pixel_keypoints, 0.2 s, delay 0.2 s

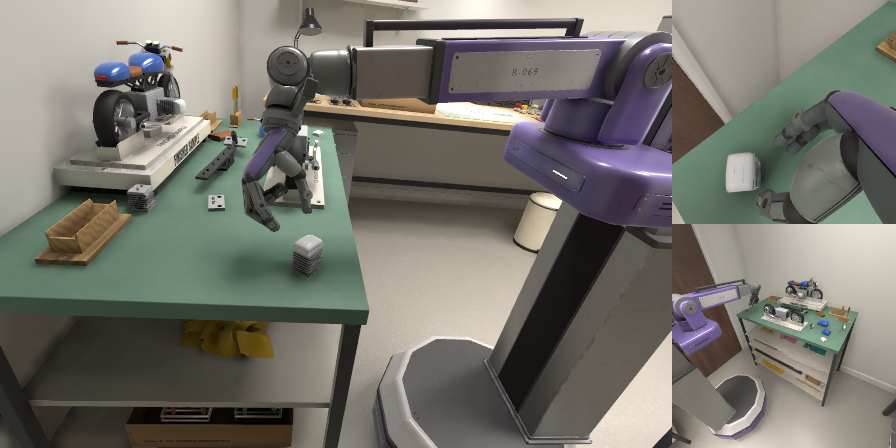R -75 -15 550, 44 88 16, -83 47 -31, 44, tips 15 18 122, 24 77 123, 6 77 123, -9 32 78, -18 32 70. Base. Camera 1201, 11 -87 -48

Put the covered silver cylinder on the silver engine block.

R409394555460480555430502507t500500500i500500500m500500501r500500499l500500501 B500500500
